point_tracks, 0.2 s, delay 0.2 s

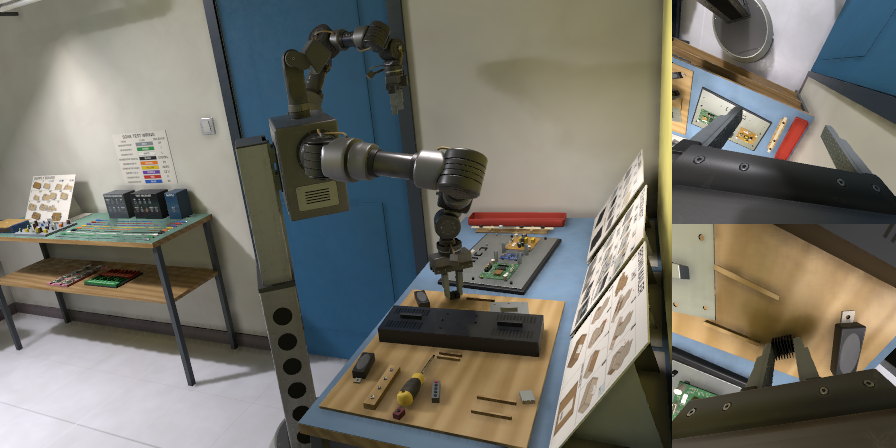R 337 194 1573, 15 94 30, -97 19 -13, 27. L 226 -422 2002, 14 94 30, 28 -33 90, 110. Base. Camera 738, -15 -94 -30
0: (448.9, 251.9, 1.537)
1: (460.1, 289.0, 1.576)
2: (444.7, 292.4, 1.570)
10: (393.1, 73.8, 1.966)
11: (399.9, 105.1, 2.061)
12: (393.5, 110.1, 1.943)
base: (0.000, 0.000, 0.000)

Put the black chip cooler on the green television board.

0: (457.2, 224.9, 1.548)
1: (468.0, 262.7, 1.583)
2: (455.7, 264.8, 1.584)
10: (392.9, 73.9, 1.967)
11: (399.8, 105.1, 2.061)
12: (393.4, 110.1, 1.944)
